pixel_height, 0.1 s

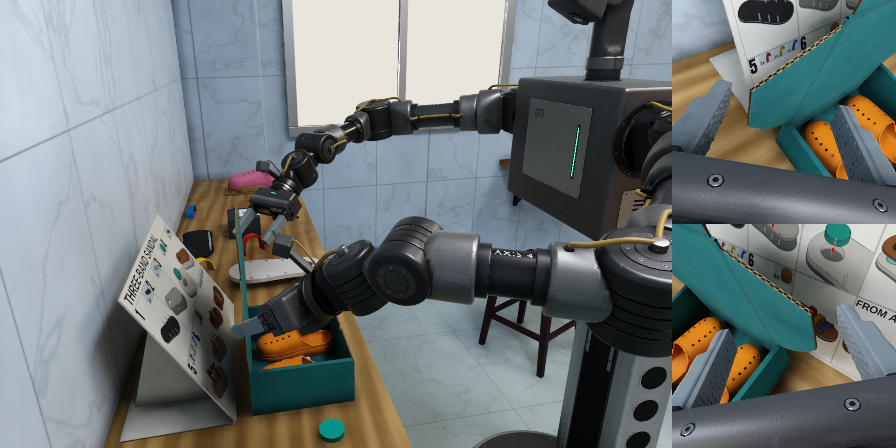R -192 378 983, -48 53 -70, -82 0 57, 79. L -123 378 635, -71 53 46, 54 0 84, 78. Base. Camera 611, -1 34 94, 100 2 0

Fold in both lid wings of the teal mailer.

R243246215500500500476 L247321215500499500478 B500500500
